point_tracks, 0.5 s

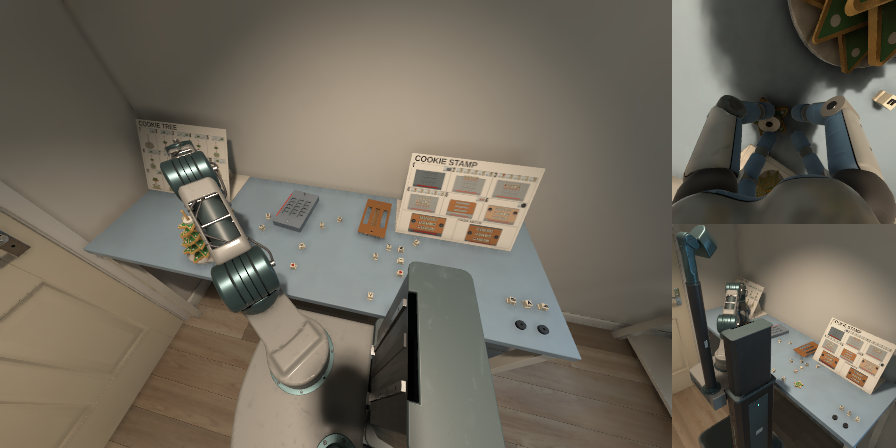R -489 -55 929, 0 64 77, -98 -16 14, 38, tips 0 -30 157, 27 0 156, 0 27 156, -29 0 157. Base. Head -78 50. Camera 703, 0 -64 -77
0: (204.1, 187.8, 0.837)
1: (223.5, 210.9, 0.925)
2: (210.7, 208.8, 0.933)
3: (0.000, -0.030, 0.157)
4: (0.027, 0.000, 0.156)
5: (0.000, 0.027, 0.156)
6: (-0.029, 0.000, 0.157)
base: (0.000, 0.000, 0.000)
head: (-1.360, 0.872)

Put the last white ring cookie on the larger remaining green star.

0: (204.2, 187.7, 0.838)
1: (224.9, 211.1, 0.925)
2: (209.6, 208.5, 0.934)
3: (0.000, -0.036, 0.157)
4: (0.033, 0.000, 0.156)
5: (0.000, 0.033, 0.156)
6: (-0.035, 0.000, 0.158)
